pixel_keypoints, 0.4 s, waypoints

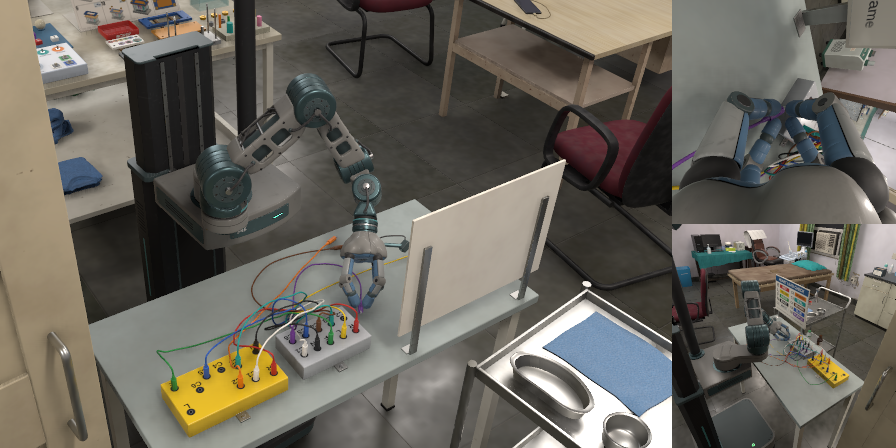R 58 176 1844, -6 97 -23, -70 -20 -68, 15, tips 0 -19 156, 16 0 156, 0 16 155, -19 0 156. Base. Camera 1289, 5 -80 -60

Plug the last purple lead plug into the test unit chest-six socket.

R526529495527607493519605496t500501500i500500500m500500500r502500499 B500500500
